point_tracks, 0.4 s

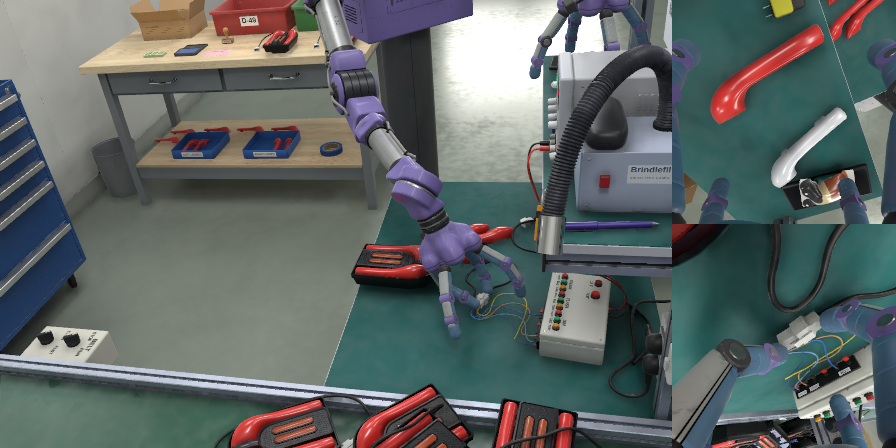R 292 159 1364, 49 85 18, 75 -31 -58, 81, tips 0 -8 177, 58 2 180, 0 92 179, -138 0 162. L 509 -323 1326, 14 84 53, -99 15 2, 195, tips 0 110 179, 110 0 179, 0 -110 179, -110 0 179. Camera 926, -13 -84 -53
0: (450.0, 251.1, 1.342)
1: (455.9, 305.9, 1.393)
2: (498.7, 294.1, 1.335)
3: (0.000, -0.008, 0.177)
4: (0.058, 0.002, 0.180)
5: (0.000, 0.092, 0.179)
6: (-0.138, 0.000, 0.162)
10: (593.3, 0.8, 1.262)
11: (535.5, 69.7, 1.328)
12: (642.7, 53.4, 1.324)
13: (0.000, 0.110, 0.179)
14: (0.110, 0.000, 0.179)
15: (0.000, -0.110, 0.179)
16: (-0.110, 0.000, 0.179)

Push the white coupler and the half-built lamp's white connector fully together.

0: (454.0, 253.6, 1.358)
1: (458.8, 308.6, 1.407)
2: (501.3, 297.2, 1.349)
3: (0.000, -0.007, 0.178)
4: (0.052, -0.003, 0.181)
5: (0.000, 0.092, 0.180)
6: (-0.139, 0.000, 0.161)
10: (593.5, 1.4, 1.262)
11: (535.7, 70.4, 1.328)
12: (642.8, 54.0, 1.324)
